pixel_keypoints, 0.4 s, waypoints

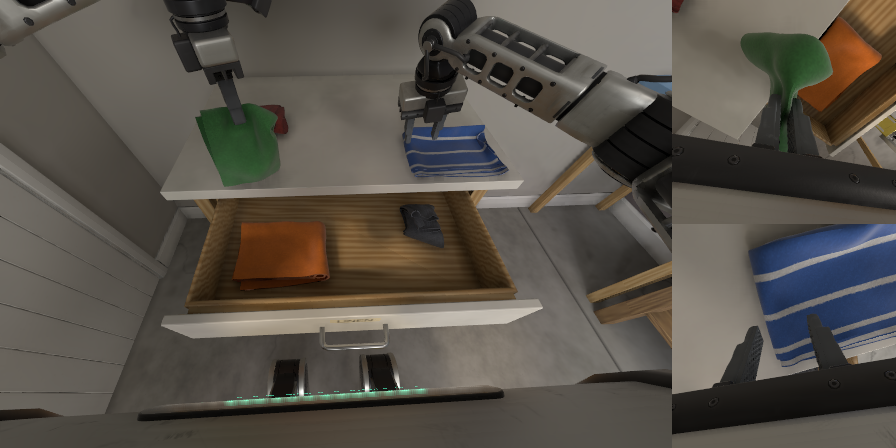R 192 -201 539, 15 39 91, 99 -10 -12, 48. L -170 -189 409, 1 58 82, 46 73 -52, 9. Base. Head -3 54. Camera 1187, 0 -58 -81

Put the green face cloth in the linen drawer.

R595293501569369501599362501 L404218467427354475427343473 B500500500 E500500
